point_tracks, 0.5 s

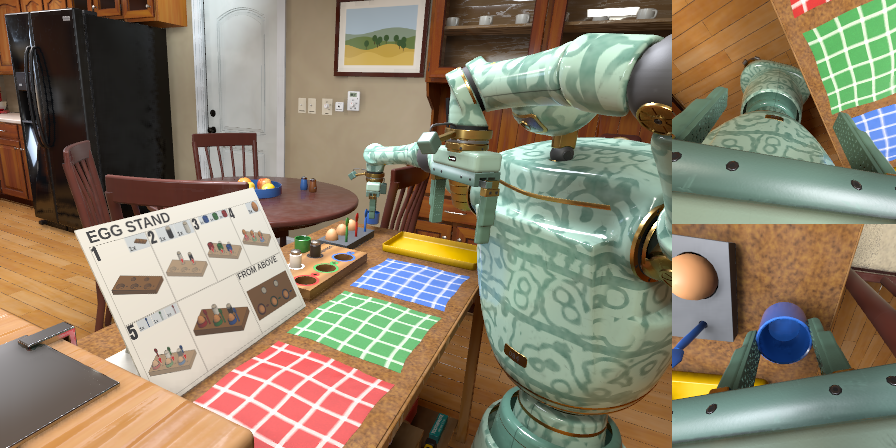R 134 -39 1617, -4 96 28, 15 -27 95, 49. L 195 1 709, -4 96 28, -37 -27 89, 110. Base. Camera 1252, 4 -96 -28
0: (373.5, 180.0, 1.583)
1: (370.7, 214.7, 1.584)
2: (372.1, 209.9, 1.650)
10: (465.3, 148.5, 0.676)
11: (433.4, 213.5, 0.767)
12: (483.3, 235.5, 0.651)
base: (0.000, 0.000, 0.000)

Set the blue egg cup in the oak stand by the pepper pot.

0: (374.1, 157.5, 1.531)
1: (371.3, 193.3, 1.533)
2: (372.4, 189.4, 1.597)
10: (465.4, 148.6, 0.676)
11: (433.4, 213.5, 0.767)
12: (483.3, 235.7, 0.651)
